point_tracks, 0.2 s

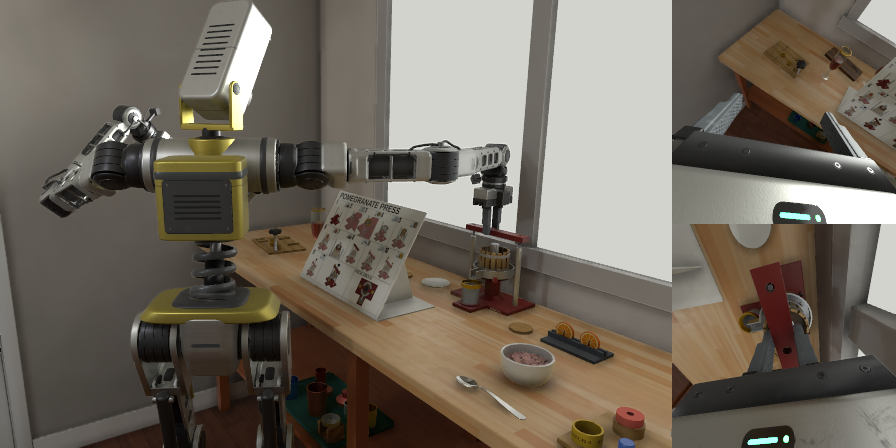R 435 16 1502, 0 98 22, 83 -12 55, 27. L -502 -201 1672, 42 49 76, 83 13 -54, 110. Base. Camera 551, 0 -98 -22
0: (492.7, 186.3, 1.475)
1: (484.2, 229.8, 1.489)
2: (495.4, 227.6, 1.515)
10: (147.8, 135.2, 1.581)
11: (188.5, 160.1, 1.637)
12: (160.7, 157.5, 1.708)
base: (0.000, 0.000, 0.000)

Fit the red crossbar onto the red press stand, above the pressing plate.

0: (492.3, 191.0, 1.478)
1: (485.1, 234.2, 1.494)
2: (493.9, 232.4, 1.514)
10: (147.8, 135.2, 1.581)
11: (188.4, 160.1, 1.637)
12: (160.7, 157.5, 1.708)
